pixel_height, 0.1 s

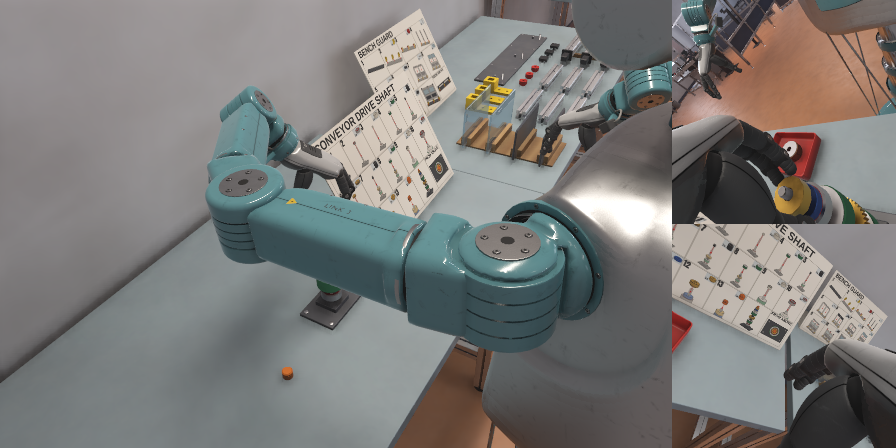R 430 631 985, 0 100 0, -54 0 84, 96, tips 15 -12 123, 21 106 124, 4 106 125. L -59 601 821, 0 100 0, -98 0 -19, 41, tips 15 -19 125, 24 -75 126, 6 -74 126. Base. Camera 844, -4 61 79, 100 6 0

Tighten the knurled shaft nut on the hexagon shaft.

R568160213 L323208243500464500501t500500500i500500500m500500500
